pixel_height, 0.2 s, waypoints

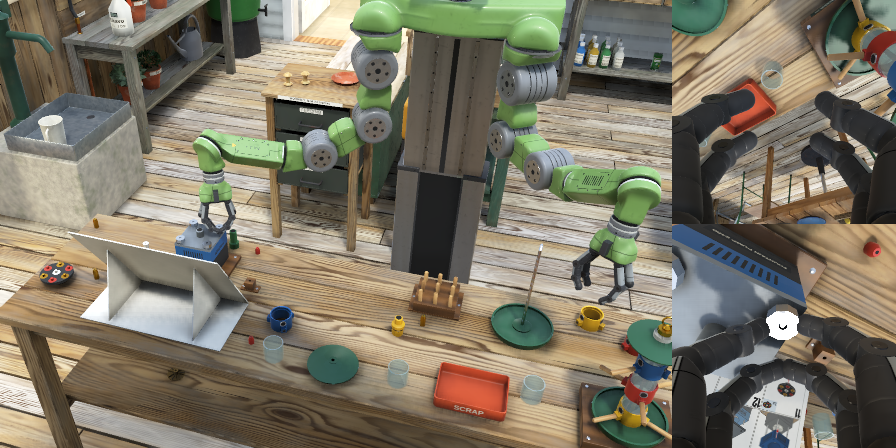R -326 1130 1556, 5 98 -19, 98 0 22, 17, tips 16 -17 145, 18 17 146, -18 4 141, -18 -5 141. L 591 959 1103, -16 98 -13, 62 0 -79, 44, tips 18 30 146, 18 -30 147, -18 -29 146, -18 30 147. Base. Camera 1270, 1 58 81, 100 -1 0

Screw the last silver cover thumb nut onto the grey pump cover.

R215227141500562500483t502533481i498454468m500467477r500533476 L595289311500500500501t500500500i500500500m500500500r500499499 B500500501
